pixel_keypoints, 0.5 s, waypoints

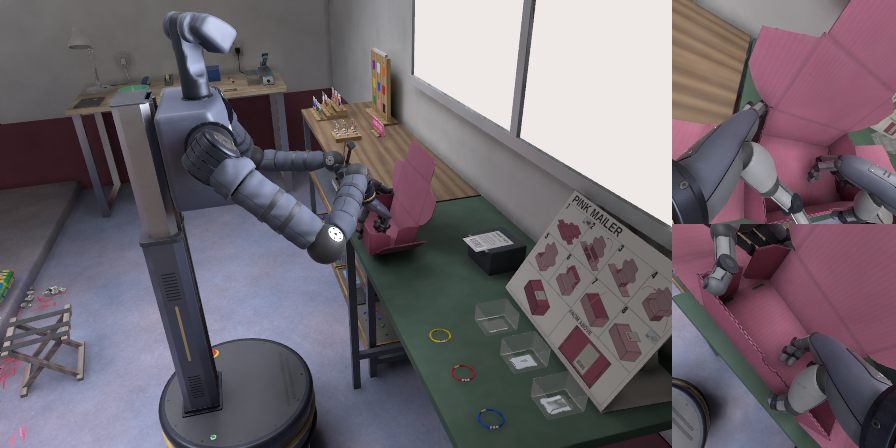R 103 34 1604, -19 92 34, 84 -3 54, 51, tips 15 14 125, 24 79 125, 6 79 125, -10 41 64, -22 40 59. L 133 -69 1697, 21 77 -61, -91 -7 -40, 96, tips 15 37 106, 23 -132 106, 4 -131 108, -12 -131 105, -31 -125 83. Base. Camera 1601, -6 -88 -47

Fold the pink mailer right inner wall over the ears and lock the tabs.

R541464503524519503539519500t500503500i500502501m500501501r500500499l500500500 L524436501519478505551474500t500500500i498505504m500500500r500500500l500500500 B500500500
